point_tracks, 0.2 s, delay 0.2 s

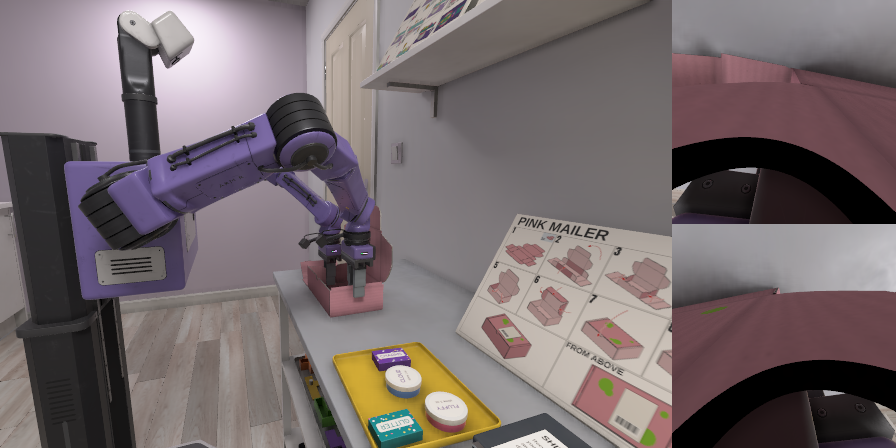R 51 168 821, 0 99 17, 32 16 -93, 23. L -20 180 1034, 1 99 16, 33 15 -93, 7. Base. Camera 362, 0 -99 -16
0: (355.6, 242.9, 0.800)
1: (352.0, 286.0, 0.841)
2: (358.5, 291.9, 0.801)
10: (328.5, 242.7, 1.014)
11: (330.2, 280.6, 1.021)
12: (327.6, 278.0, 1.046)
base: (0.000, 0.000, 0.000)

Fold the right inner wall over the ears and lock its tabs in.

0: (361.2, 246.4, 0.774)
1: (352.2, 282.5, 0.843)
2: (358.9, 293.1, 0.803)
10: (328.4, 246.1, 1.016)
11: (329.7, 283.6, 1.026)
12: (327.8, 281.5, 1.045)
